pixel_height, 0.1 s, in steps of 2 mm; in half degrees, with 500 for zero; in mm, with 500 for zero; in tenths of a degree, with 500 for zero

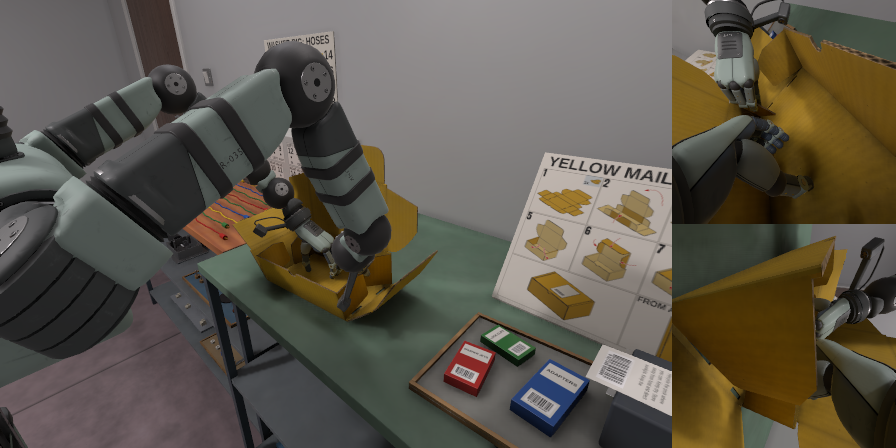R 39 420 682, 54 71 45, -61 -4 80, 0, tips 19 38 103, 14 45 104, 5 38 53, -8 36 47. L -63 452 741, 3 100 3, -87 1 50, 54, tips 14 -5 104, 18 -71 105, 3 -71 105, -10 -72 102. Base. Camera 1317, -3 41 91, 100 6 0

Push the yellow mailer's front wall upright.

R367271447497490512500t501537472i509463470m500500500r500500500 L320275425498500498485t498492500i500500500m501500500r500500500 B500500500
